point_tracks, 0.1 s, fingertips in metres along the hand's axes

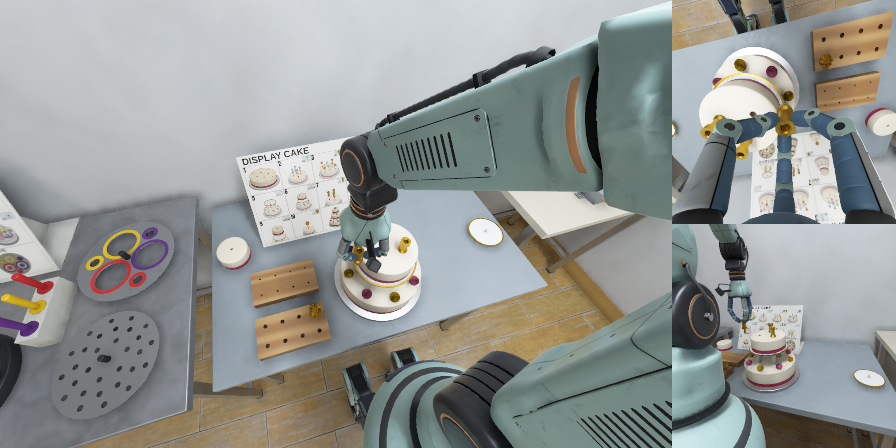R 51 58 541, -1 58 82, -90 -35 24, 18, tips 0 -15 146, 16 9 146, -16 10 146. Base. Camera 746, 0 -57 -82
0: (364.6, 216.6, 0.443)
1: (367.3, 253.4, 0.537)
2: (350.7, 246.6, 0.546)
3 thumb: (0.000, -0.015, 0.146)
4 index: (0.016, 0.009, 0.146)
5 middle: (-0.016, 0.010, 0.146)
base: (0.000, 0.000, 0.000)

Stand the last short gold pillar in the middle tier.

0: (383.9, 203.5, 0.443)
1: (380.6, 241.2, 0.539)
2: (370.0, 237.3, 0.544)
3 thumb: (0.000, -0.006, 0.142)
4 index: (0.004, 0.003, 0.140)
5 middle: (-0.003, 0.001, 0.139)
